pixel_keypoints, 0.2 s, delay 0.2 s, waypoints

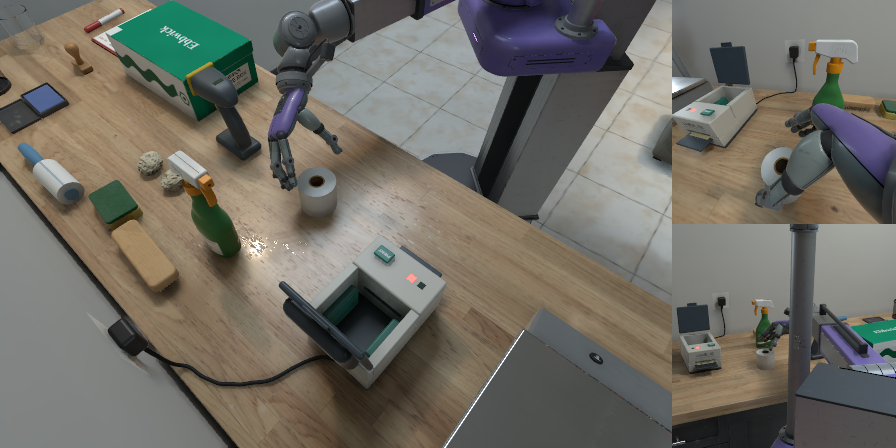R -40 -106 727, 51 79 33, -68 61 -40, 93, tips 15 -10 122, 21 103 119, 4 105 123, -13 105 119, -28 102 98. Camera 643, -3 -57 -82

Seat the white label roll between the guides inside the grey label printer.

R440328510498391510454442511t500500500i500500500m500499500r500499500
